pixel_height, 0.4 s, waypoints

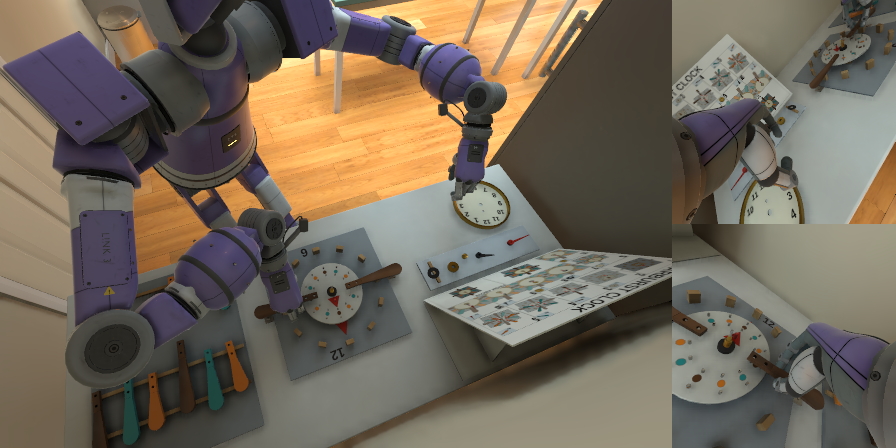R -77 737 193, 0 100 0, 33 0 -94, 13, tips 15 32 124, 24 59 126, 6 60 126, -10 43 56. L 316 666 470, 0 100 0, 8 0 100, 21, tips 17 -21 107, 17 -72 108, 6 -43 74, -10 -40 66. Base. Camera 785, 3 88 48, 100 -3 0

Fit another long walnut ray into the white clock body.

R293304042500495500487t499512496i499495498m500494498r500500500 L450188118500501500501t500501500i500500500m500500500r500500499 B500500500
